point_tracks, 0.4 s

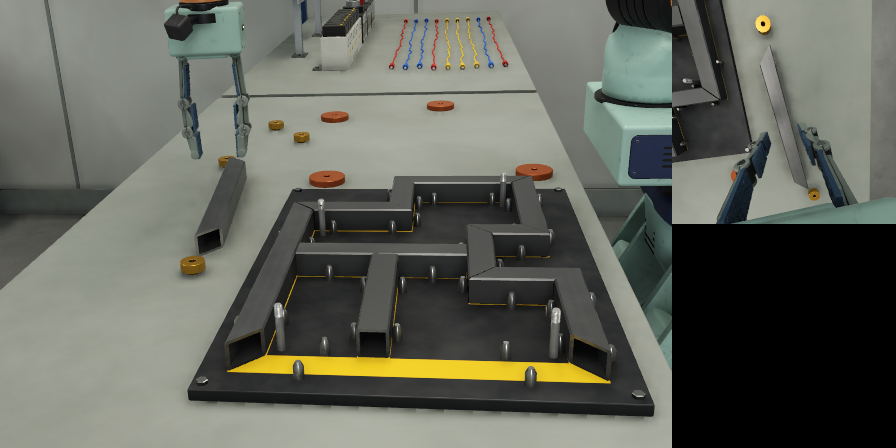R -163 -115 1105, 5 93 37, -100 4 2, 50. Base. Camera 1251, -5 -93 -37
0: (208.1, 52.5, 1.061)
1: (242.4, 138.9, 1.105)
2: (192.0, 141.1, 1.106)
base: (0.000, 0.000, 0.000)

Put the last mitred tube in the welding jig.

0: (213.4, 96.3, 1.091)
1: (246.4, 178.7, 1.135)
2: (197.4, 180.8, 1.136)
